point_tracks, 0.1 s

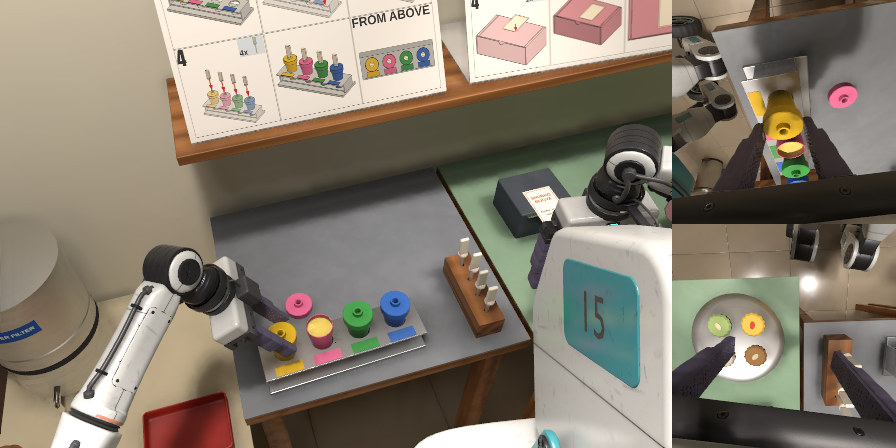R 390 82 919, 4 66 75, -100 10 -2, 128. L -88 182 944, 50 47 73, -26 -72 64, 51. Base. Camera 932, -5 -66 -75
0: (598.4, 225.0, 0.828)
1: (620.8, 269.1, 0.920)
2: (530.7, 278.1, 0.917)
10: (237.1, 306.0, 0.856)
11: (278.0, 314.8, 0.966)
12: (286.6, 350.6, 0.921)
base: (0.000, 0.000, 0.000)

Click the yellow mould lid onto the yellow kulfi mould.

10: (237.3, 305.9, 0.856)
11: (278.5, 317.3, 0.963)
12: (286.0, 348.1, 0.924)
